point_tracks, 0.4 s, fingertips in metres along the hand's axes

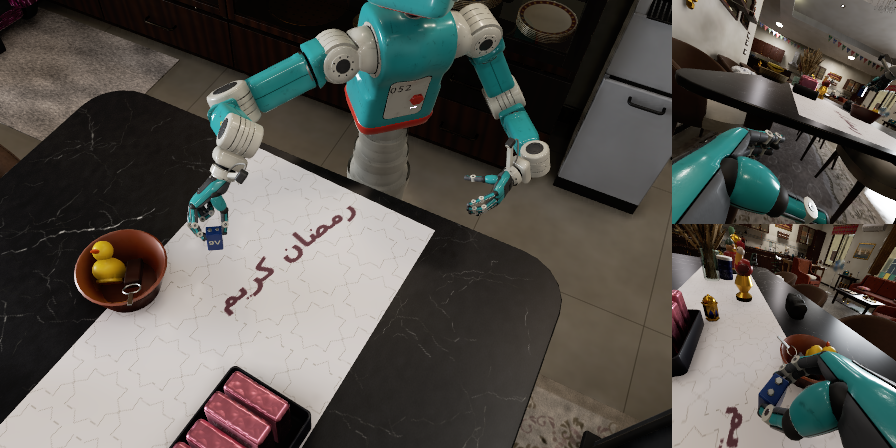R -201 14 1032, 19 94 28, -96 23 -13, 21, tips 10 15 82, 15 46 83, 4 46 82, -7 27 38, -14 26 35. L 274 -67 1300, -97 10 20, 5 -78 62, 63, tips 10 8 81, 14 -69 82, 3 -70 83, -8 -70 80, -19 -69 68. Camera 1758, 2 -59 -81
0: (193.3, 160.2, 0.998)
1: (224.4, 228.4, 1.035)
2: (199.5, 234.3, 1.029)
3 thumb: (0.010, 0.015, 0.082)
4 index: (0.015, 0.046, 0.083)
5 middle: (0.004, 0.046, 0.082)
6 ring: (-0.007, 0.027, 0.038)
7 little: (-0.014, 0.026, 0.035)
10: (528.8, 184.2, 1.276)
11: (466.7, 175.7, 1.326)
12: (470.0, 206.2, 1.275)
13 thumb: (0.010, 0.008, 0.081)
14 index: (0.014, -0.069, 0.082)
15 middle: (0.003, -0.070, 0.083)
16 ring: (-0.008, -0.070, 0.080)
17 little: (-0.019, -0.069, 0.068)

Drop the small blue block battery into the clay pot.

0: (163.9, 156.2, 1.011)
1: (175.8, 228.8, 1.041)
2: (159.8, 228.5, 1.041)
3 thumb: (0.012, 0.033, 0.076)
4 index: (0.014, 0.035, 0.080)
5 middle: (0.003, 0.036, 0.079)
6 ring: (-0.007, 0.027, 0.037)
7 little: (-0.013, 0.026, 0.036)
10: (528.8, 184.2, 1.276)
11: (466.7, 175.7, 1.326)
12: (470.0, 206.3, 1.275)
